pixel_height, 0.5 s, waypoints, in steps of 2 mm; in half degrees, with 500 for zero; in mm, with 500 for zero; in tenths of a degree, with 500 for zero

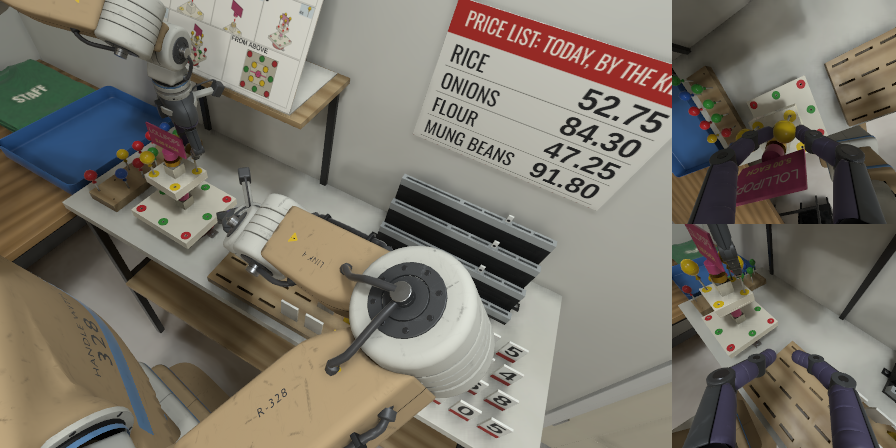R -103 546 459, -20 64 74, 97 0 26, 17, tips 0 -17 146, 0 17 146. L -241 529 602, -3 99 15, 61 14 -78, 21, tips 0 19 145, 0 -18 146. Base. Camera 1617, 9 77 63, 99 -12 0

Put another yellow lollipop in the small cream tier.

R248210535500500500501t500500500i500500500 L190149540500500500485t500492497i500511496 B500500500
